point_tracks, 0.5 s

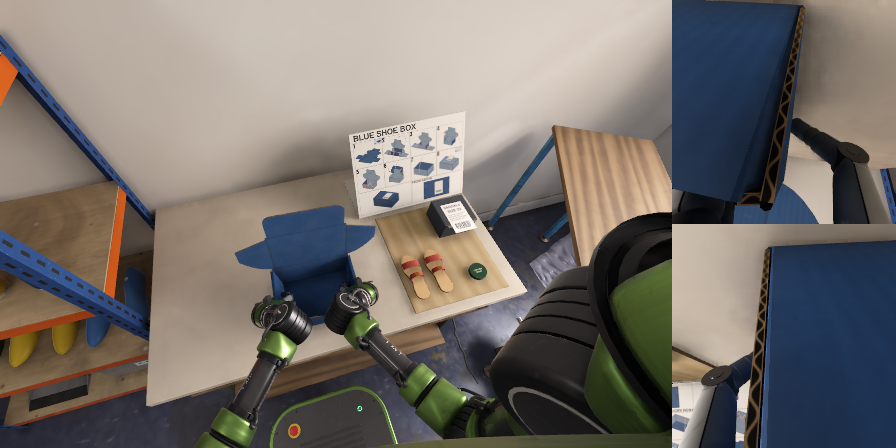R 51 192 951, -15 1 99, -96 23 -15, 4, tips 0 -14 143, 12 8 143, -12 6 147. L -169 222 910, 0 -4 100, -98 18 1, 13, tips 0 14 142, 12 -18 144, -12 -15 146. Base. Head -16 56. Camera 927, 0 -56 -83
0: (360.8, 294.0, 0.832)
1: (355.2, 284.6, 0.953)
2: (347.9, 286.6, 0.949)
3: (0.000, -0.014, 0.143)
4: (0.012, 0.008, 0.143)
5: (-0.012, 0.006, 0.147)
10: (268.4, 312.4, 0.790)
11: (271.8, 299.8, 0.910)
12: (282.8, 297.9, 0.909)
13: (0.000, 0.014, 0.142)
14: (0.012, -0.018, 0.144)
15: (-0.012, -0.015, 0.146)
base: (0.000, 0.000, 0.000)
head: (-0.281, 0.977)

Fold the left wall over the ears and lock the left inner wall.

0: (361.3, 295.8, 0.837)
1: (354.9, 285.4, 0.957)
2: (348.7, 287.1, 0.953)
3: (0.000, 0.006, 0.134)
4: (0.012, -0.002, 0.138)
5: (-0.012, -0.014, 0.137)
10: (259.7, 313.7, 0.792)
11: (274.1, 299.0, 0.912)
12: (280.5, 298.2, 0.908)
13: (0.000, -0.005, 0.134)
14: (0.012, -0.009, 0.142)
15: (-0.012, 0.006, 0.137)
head: (-0.279, 0.978)
